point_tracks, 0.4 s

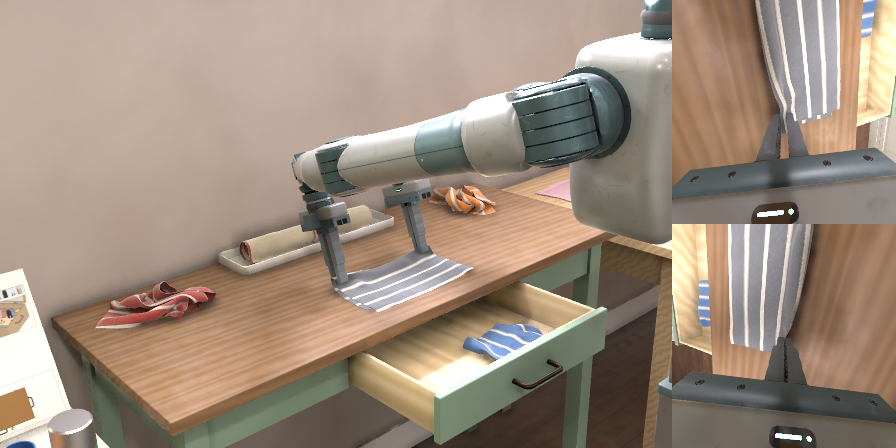R 208 59 1950, 25 97 7, -58 9 81, 2. L 8 121 1800, 25 96 8, 58 -9 -81, 11. Base. Camera 1622, -4 -94 -34
0: (408.1, 199.6, 1.941)
1: (423.2, 246.7, 1.941)
2: (417.1, 247.4, 1.959)
10: (325.1, 225.5, 1.790)
11: (342.6, 276.6, 1.787)
12: (334.5, 277.0, 1.813)
base: (0.000, 0.000, 0.000)

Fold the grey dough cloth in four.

0: (408.3, 199.3, 1.940)
1: (423.3, 246.5, 1.940)
2: (417.0, 247.1, 1.959)
10: (325.4, 225.2, 1.790)
11: (342.0, 276.4, 1.789)
12: (335.3, 276.7, 1.810)
